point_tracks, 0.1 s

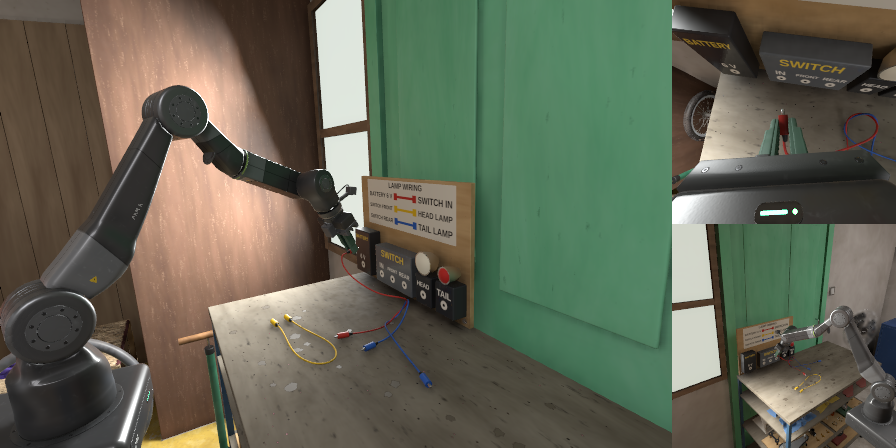R 45 69 1047, 44 77 46, 63 11 -77, 12. Base. Camera 450, -7 -98 -20
0: (332.5, 214.6, 0.991)
1: (346.9, 245.9, 1.059)
2: (354.2, 247.7, 1.034)
base: (0.000, 0.000, 0.000)

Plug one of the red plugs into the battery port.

0: (328.2, 220.6, 1.042)
1: (343.7, 251.1, 1.102)
2: (347.7, 252.4, 1.086)
